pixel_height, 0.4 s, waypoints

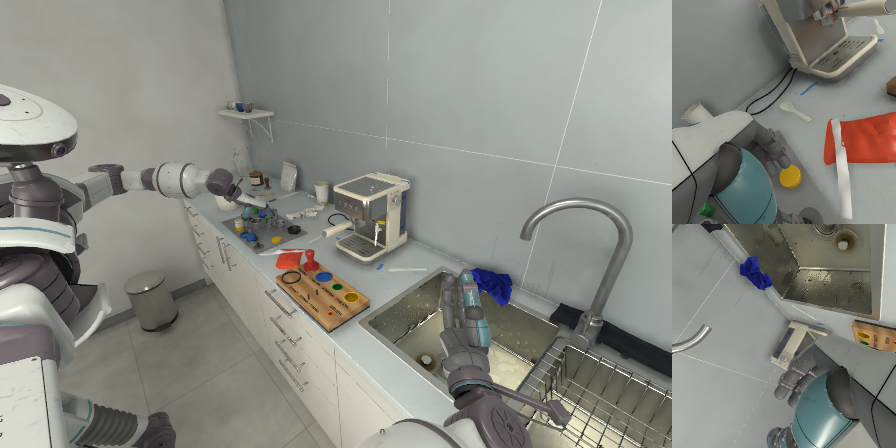R 219 372 465, 10 -70 70, 3 71 70, 36, tips 21 30 153, 34 86 155, 9 86 155. L -363 589 1171, -1 100 -1, -86 -1 -51, 60, tips 21 -18 153, 34 -98 154, 9 -98 154. Base. Camera 696, -2 45 89, 100 5 0

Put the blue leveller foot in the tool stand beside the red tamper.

R461281325500500500501t500500500m500500500 L249227073501467499499t500500500i500500500m500500500 B500500500
